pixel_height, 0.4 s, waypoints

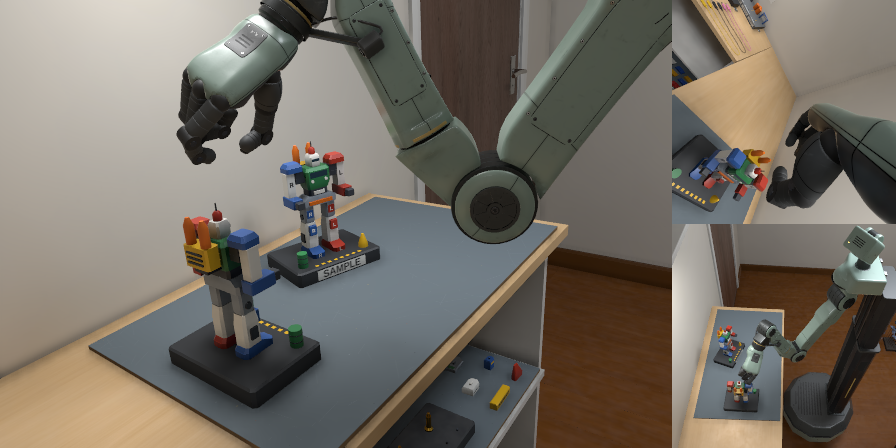R -149 151 651, -36 88 30, -65 -1 -76, 24, tips 22 26 129, 22 86 130, 8 53 89, -13 48 80. Base. Camera 476, -3 36 93, 100 8 0

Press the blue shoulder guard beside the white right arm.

done
